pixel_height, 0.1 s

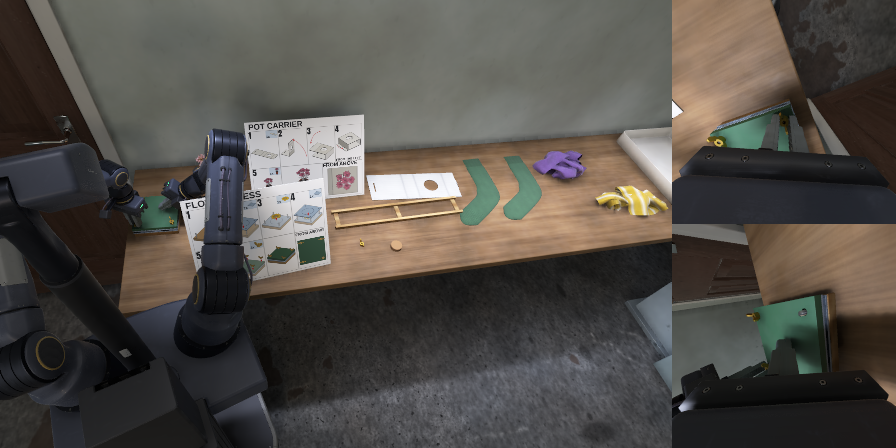R -490 1115 887, -76 65 -1, 65 76 0, 0. L -557 1110 811, 0 100 0, -96 0 28, 12. Base. Camera 1172, 7 79 60, 100 -9 0

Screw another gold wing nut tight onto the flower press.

R162205055500500499501 L134221061500502500531 B500500500
